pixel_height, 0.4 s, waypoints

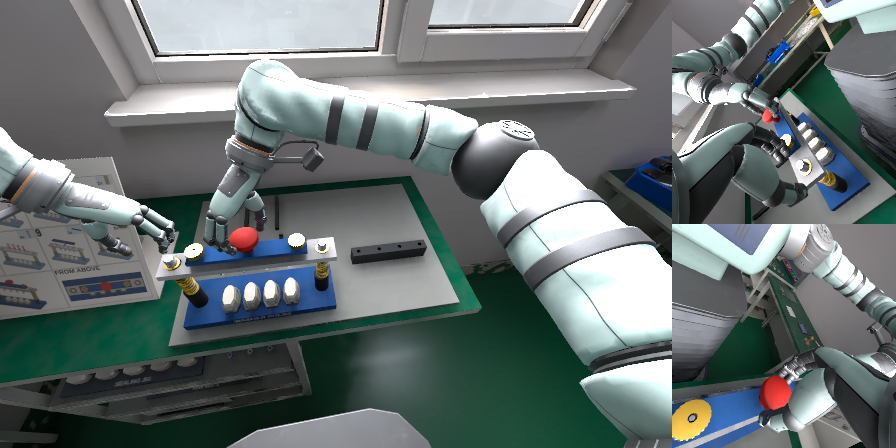R -136 329 257, 0 100 0, -66 0 -75, 44, tips 13 11 105, 20 67 105, 6 67 106. L -281 329 233, 0 100 0, -97 0 -24, 39, tips 13 -14 104, 20 -65 105, 5 -65 106. Base. Head -9 41. Camera 551, 2 76 66, 100 -2 0

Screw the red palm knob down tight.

R243235223500534500494t500504499i500496500m500497500 L143246223500501500501t500501500 B500500500
